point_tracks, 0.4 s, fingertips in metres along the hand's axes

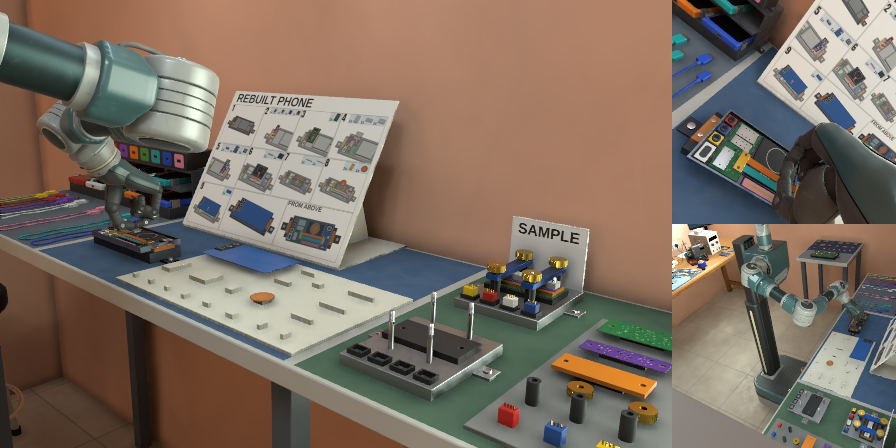R -346 14 1116, -1 97 25, 68 -17 71, 0, tips 17 40 106, 19 51 107, 7 44 65, -10 42 58, -21 41 53. Base. Camera 332, 1 -97 -25
0: (129.9, 162.2, 1.086)
1: (129.3, 232.2, 1.109)
2: (139.7, 230.1, 1.123)
3 thumb: (0.017, 0.040, 0.106)
4 index: (0.019, 0.051, 0.107)
5 middle: (0.007, 0.044, 0.065)
6 ring: (-0.010, 0.042, 0.058)
7 little: (-0.021, 0.041, 0.053)
base: (0.000, 0.000, 0.000)

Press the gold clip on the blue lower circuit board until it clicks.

0: (142.6, 172.5, 1.066)
1: (141.6, 243.6, 1.088)
2: (152.0, 241.3, 1.103)
3 thumb: (0.018, 0.041, 0.105)
4 index: (0.020, 0.050, 0.106)
5 middle: (0.007, 0.044, 0.068)
6 ring: (-0.010, 0.041, 0.059)
7 little: (-0.022, 0.040, 0.055)
